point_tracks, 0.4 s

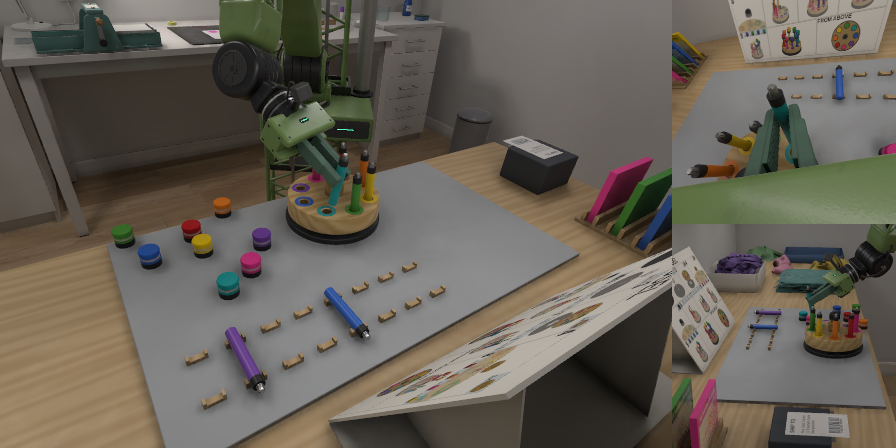R 13 -65 632, 65 75 -12, -63 44 -64, 14. Base. Camera 442, 6 -82 -57
0: (294.7, 126.3, 0.646)
1: (349.7, 177.4, 0.643)
2: (336.3, 185.6, 0.621)
base: (0.000, 0.000, 0.000)

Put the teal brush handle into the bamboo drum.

0: (280.6, 133.9, 0.678)
1: (336.8, 173.9, 0.655)
2: (329.5, 178.3, 0.642)
